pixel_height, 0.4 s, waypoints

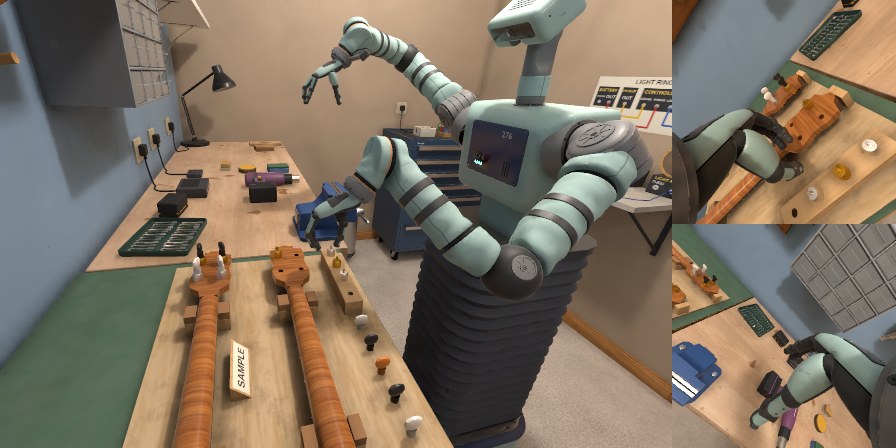R -35 65 1004, 0 100 0, -96 0 -27, 81, tips 13 -10 103, 18 89 104, 3 90 105. L -1 305 568, -1 100 0, 96 1 27, 27, tips 12 -19 104, 20 -59 105, 6 -59 105. Base. Camera 423, 2 42 91, 100 -6 0

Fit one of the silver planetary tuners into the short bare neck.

R322100358 L344248112500500499501t500500500i500500500m500500500 B500500500
